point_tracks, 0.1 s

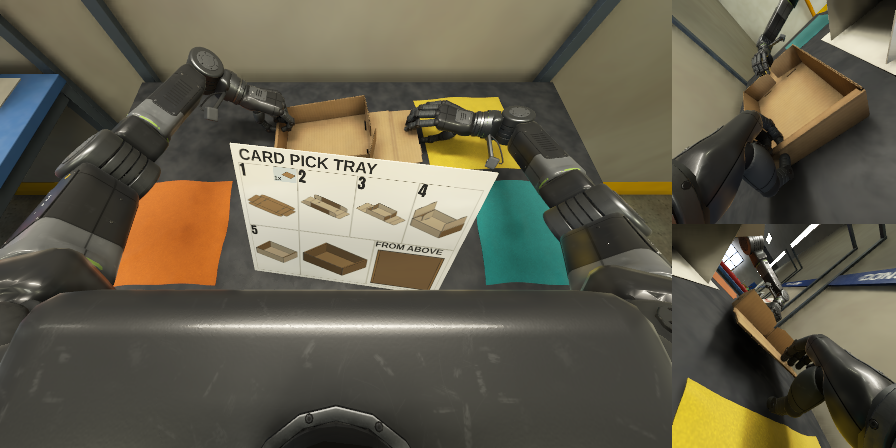R 228 -255 680, -60 -1 80, -77 -28 -58, 60, tips 15 9 125, 21 84 125, 4 84 125, -13 85 122, -28 87 109. L -152 -264 692, 20 35 91, -98 8 19, 1, tips 17 -35 107, 19 -55 107, 6 -47 62, -10 -43 56, -22 -42 51. Base. Head 0 66. Camera 573, 0 -39 -92
0: (459.4, 118.0, 0.584)
1: (424.1, 139.1, 0.703)
2: (407.8, 125.0, 0.657)
3: (0.015, 0.009, 0.125)
4: (0.021, 0.084, 0.125)
5: (0.004, 0.084, 0.125)
6: (-0.013, 0.085, 0.122)
7: (-0.028, 0.087, 0.109)
10: (261.5, 95.6, 0.582)
11: (278.3, 131.2, 0.694)
12: (285.2, 130.0, 0.690)
13: (0.017, -0.035, 0.107)
14: (0.019, -0.055, 0.107)
15: (0.006, -0.047, 0.062)
16: (-0.010, -0.043, 0.056)
17: (-0.022, -0.042, 0.051)
base: (0.000, 0.000, 0.000)
head: (0.001, 1.152)

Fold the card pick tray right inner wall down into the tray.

0: (457.3, 118.1, 0.583)
1: (422.4, 139.2, 0.703)
2: (405.9, 125.0, 0.656)
10: (261.5, 95.9, 0.583)
11: (278.6, 131.3, 0.694)
12: (285.2, 130.3, 0.691)
13: (0.016, -0.057, 0.092)
14: (0.023, -0.037, 0.092)
15: (0.006, -0.046, 0.063)
16: (-0.010, -0.044, 0.055)
17: (-0.021, -0.042, 0.051)
